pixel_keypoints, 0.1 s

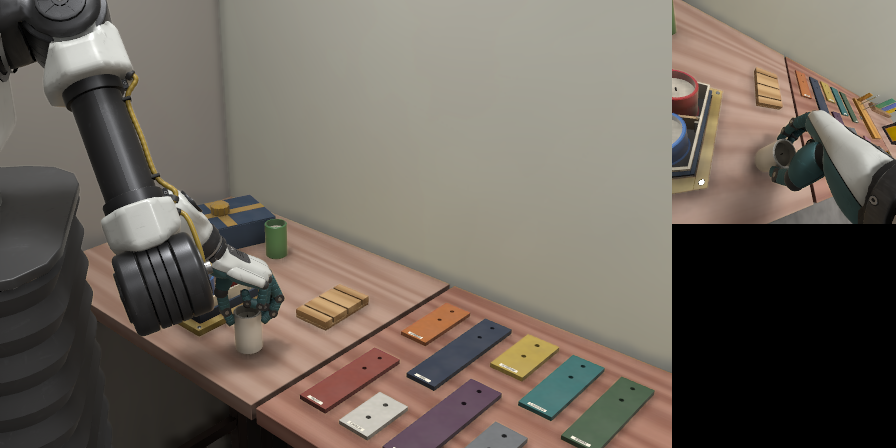R -144 149 1327, 0 91 42, 96 -12 27, 38, tips 15 19 124, 24 72 125, 6 73 125, -10 40 63, -21 39 57. Base. Camera 758, 0 -91 -42

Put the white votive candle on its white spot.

R407508490398611492424605489t501515497i499491498m500493498r500500498l501501497 B500500500
